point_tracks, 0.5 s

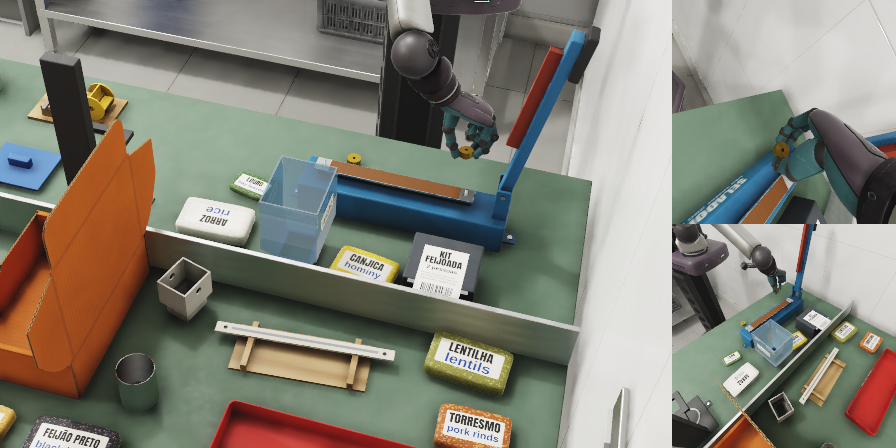R 233 -132 1699, -1 81 59, 97 -13 20, 20, tips 15 29 124, 24 64 125, 6 64 125, -10 43 56, -22 42 51. Base. Camera 2055, 4 -70 -71
0: (471.3, 89.3, 1.629)
1: (454.5, 150.5, 1.695)
2: (475.6, 147.9, 1.703)
3: (0.015, 0.029, 0.124)
4: (0.024, 0.064, 0.125)
5: (0.006, 0.064, 0.125)
6: (-0.010, 0.043, 0.056)
7: (-0.022, 0.042, 0.051)
base: (0.000, 0.000, 0.000)

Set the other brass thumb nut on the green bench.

0: (465.7, 90.3, 1.689)
1: (452.9, 146.7, 1.762)
2: (466.5, 148.2, 1.759)
3: (0.016, 0.038, 0.122)
4: (0.023, 0.061, 0.124)
5: (0.006, 0.059, 0.123)
6: (-0.011, 0.042, 0.056)
7: (-0.021, 0.042, 0.051)
